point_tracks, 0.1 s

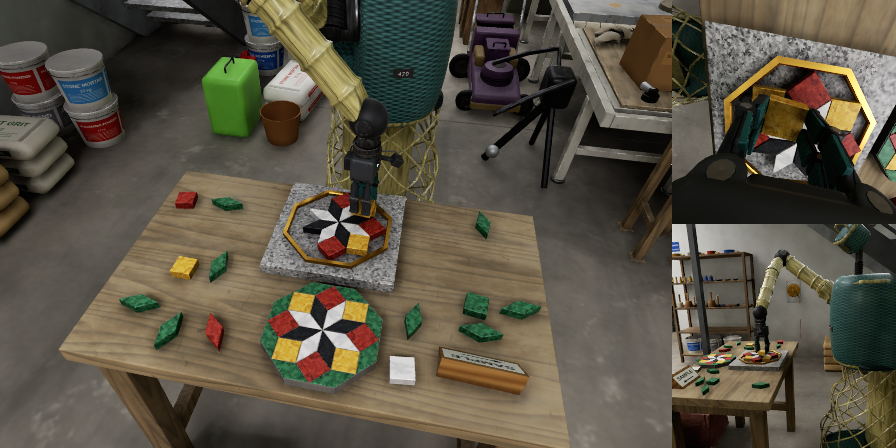R 69 -59 1146, -1 72 69, -32 65 -69, 49. Base. Camera 852, 1 -72 -69
0: (365.0, 160.2, 1.063)
1: (366.4, 191.2, 1.170)
2: (358.6, 208.2, 1.123)
base: (0.000, 0.000, 0.000)

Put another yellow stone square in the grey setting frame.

0: (344.4, 154.5, 1.080)
1: (345.9, 186.5, 1.183)
2: (340.2, 200.9, 1.142)
